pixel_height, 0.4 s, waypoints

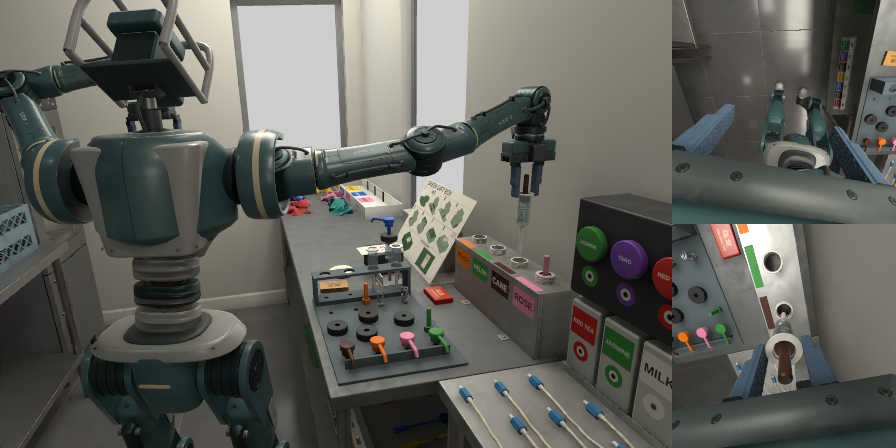R 440 238 1021, 0 100 0, 98 0 19, 40. L -484 108 1181, 0 100 0, 100 0 -8, 110. Base. Camera 595, -1 28 96, 100 5 0

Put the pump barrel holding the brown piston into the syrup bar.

R521234248500500500497 L157147487 B500500500
